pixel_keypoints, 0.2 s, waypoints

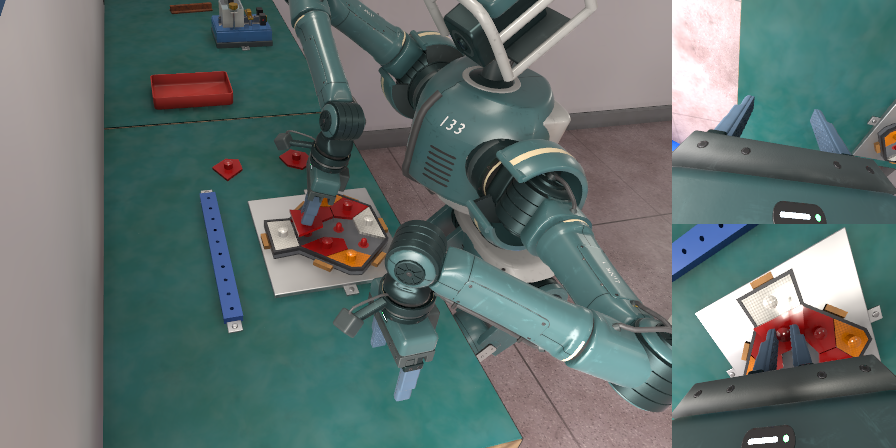R -53 -19 1091, -31 73 61, -6 -65 75, 18. L 75 192 794, -8 76 64, -30 -63 71, 80. Base. Camera 762, 8 -76 -64

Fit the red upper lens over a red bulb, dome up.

R491411503472491509472481496 L567620500541666500567753501
